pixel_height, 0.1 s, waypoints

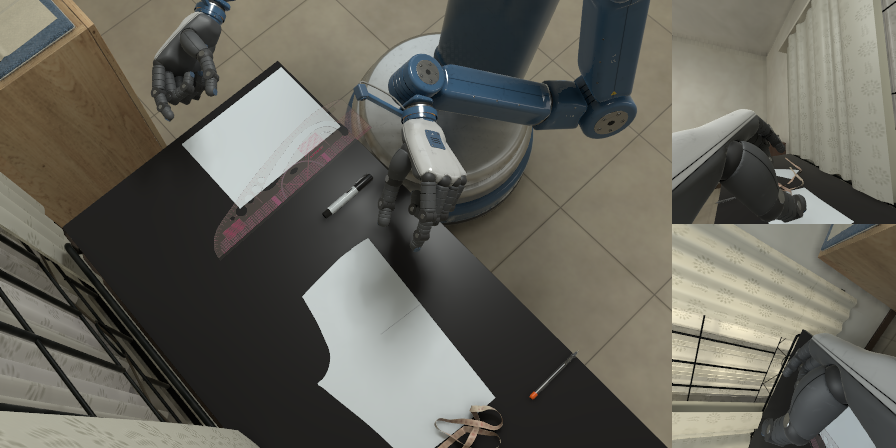R -319 1191 664, 26 -8 -96, -87 42 -27, 57, tips 22 11 177, 21 117 178, 9 62 105, -14 57 94, -30 55 85. L 92 1145 378, -30 55 -78, -48 62 62, 57, tips 22 -11 177, 21 -117 178, 9 -62 105, -14 -57 94, -30 -55 85. Camera 1394, -2 95 32, 100 2 0

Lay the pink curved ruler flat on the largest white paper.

R208094189503506483487t500510500i500489500m500500500r500500501l500500500 L390221228483523486487t500491499i500511488m500500500r500500500l501500500
